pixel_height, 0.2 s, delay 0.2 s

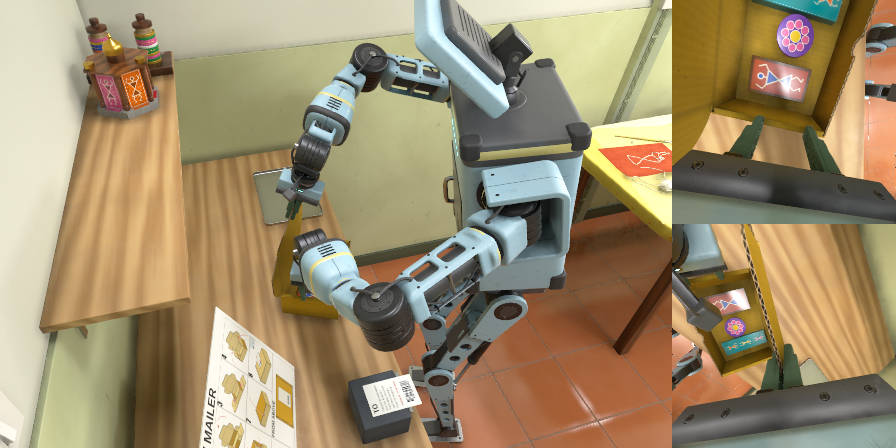R -121 848 970, -31 95 5, -94 -31 15, 2. L -56 1009 821, 1 100 9, 99 0 -14, 55. Base. Camera 1095, 0 67 74, 100 0 0

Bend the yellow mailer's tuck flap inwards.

R294215238509499551498 L315298079499500500500 B500500500
